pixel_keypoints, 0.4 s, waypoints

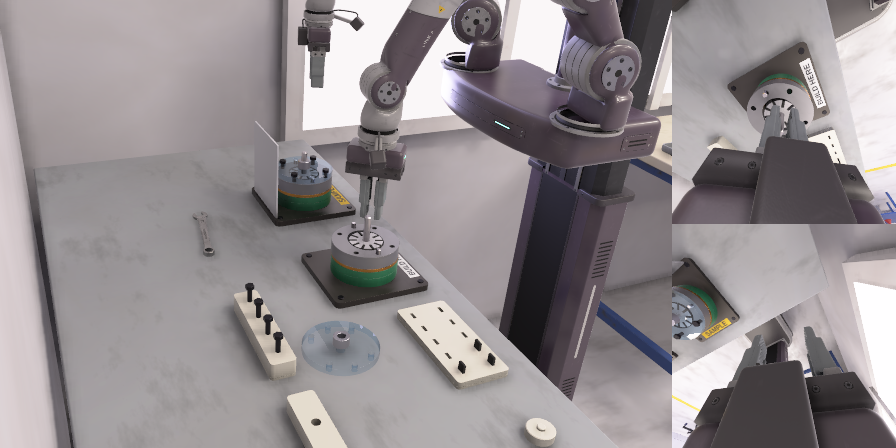R -46 -340 1626, -5 88 47, -8 -48 87, 56. L 63 -25 1230, -6 88 47, 97 16 -19, 14. Base. Camera 1527, 6 -88 -47

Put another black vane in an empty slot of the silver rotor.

R482204500481289500479274500 L569382443572484447552482443 B500500500
